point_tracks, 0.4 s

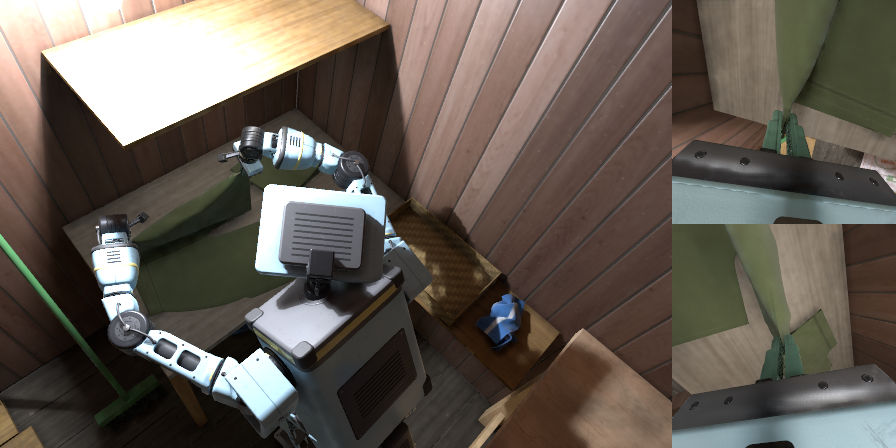R -308 -177 1547, -30 31 90, -51 -85 12, 5. L -671 70 1461, -30 30 91, 50 86 -12, 8. Base. Camera 1446, 11 -57 -81
0: (247.6, 154.1, 1.438)
1: (244.8, 173.2, 1.545)
2: (241.2, 167.0, 1.548)
10: (117.7, 234.7, 1.352)
11: (124.5, 248.9, 1.459)
12: (120.5, 241.1, 1.462)
base: (0.000, 0.000, 0.000)

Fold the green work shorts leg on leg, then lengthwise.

0: (258.1, 166.8, 1.416)
1: (253.4, 184.0, 1.524)
2: (250.0, 178.0, 1.526)
10: (123.3, 245.1, 1.337)
11: (128.4, 255.7, 1.447)
12: (124.7, 248.6, 1.448)
